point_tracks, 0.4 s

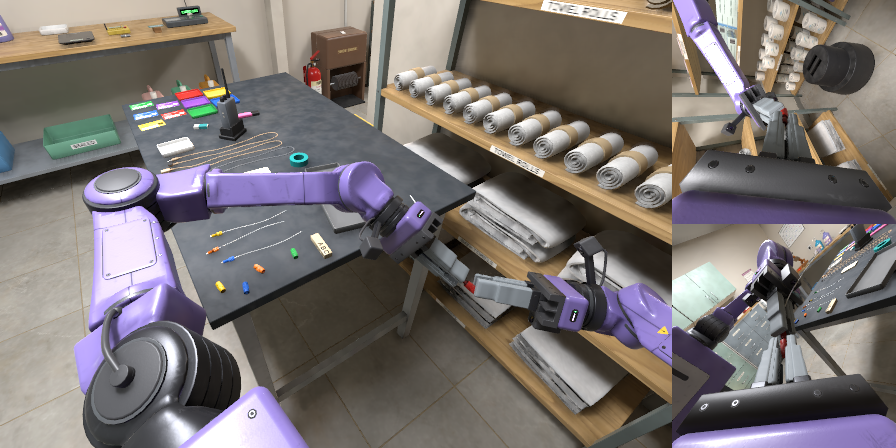R 229 97 508, -96 -16 21, 24 -19 95, 11. L 189 79 515, 75 66 -5, -36 48 80, 8. Camera 554, 0 -74 -68
0: (567.6, 301.8, 0.483)
1: (483.9, 289.2, 0.493)
2: (480.1, 281.8, 0.523)
10: (396.6, 223.0, 0.521)
11: (448.7, 276.0, 0.526)
12: (460.3, 269.6, 0.504)

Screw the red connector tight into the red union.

0: (567.7, 301.8, 0.483)
1: (483.6, 288.2, 0.496)
2: (480.5, 282.3, 0.520)
10: (397.3, 222.7, 0.520)
11: (449.4, 275.7, 0.525)
12: (460.0, 270.5, 0.503)
